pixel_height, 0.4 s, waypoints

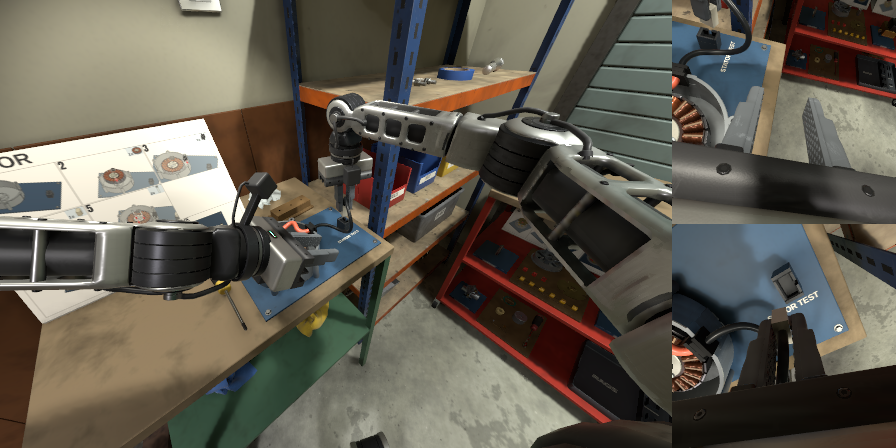R 20 322 455, 0 100 -1, 92 1 39, 15. L -24 275 264, 65 53 55, 65 0 -76, 36. Base. Head -14 40. Camera 421, 0 65 76, 100 0 0

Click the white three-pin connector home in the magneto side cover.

R343207075504467495485 L321247146500500500500 B500500500
